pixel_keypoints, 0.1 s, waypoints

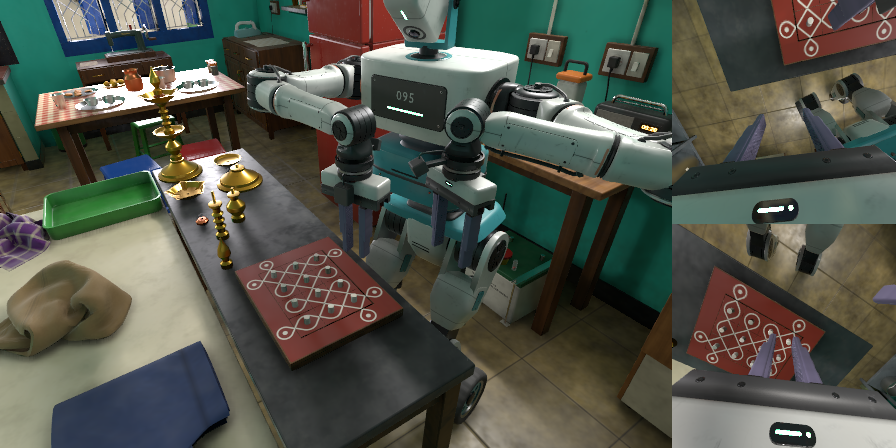R 42 48 842, 4 84 54, 79 30 -54, 30. L 224 50 799, 5 84 55, -45 -47 76, 70. Base. Camera 634, -5 -84 -55

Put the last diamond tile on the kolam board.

R524377540507448550543465525 L620456500598519500629554500 B500500500
